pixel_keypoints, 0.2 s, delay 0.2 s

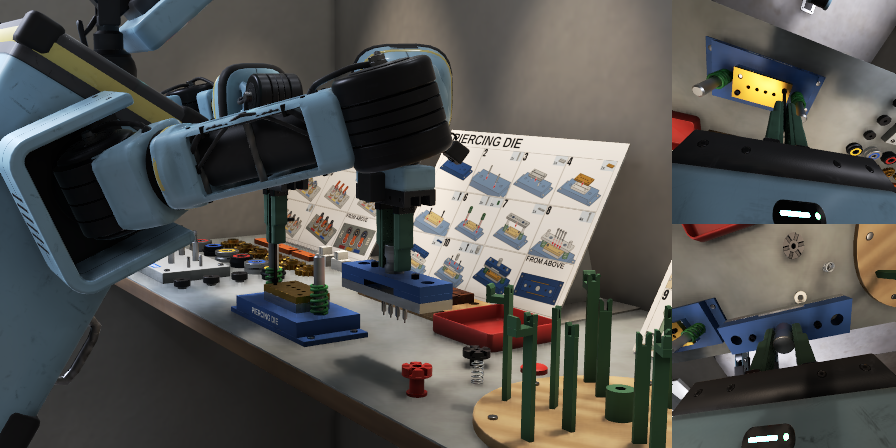R 74 45 1290, 1 99 15, 51 13 -85, 24. L -91 17 1552, 0 99 15, -57 -12 81, 4. Base. Camera 384, 0 -99 -15

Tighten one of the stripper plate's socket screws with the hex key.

R556402499552542492561545507 L437397500436513499441517501 B500500500
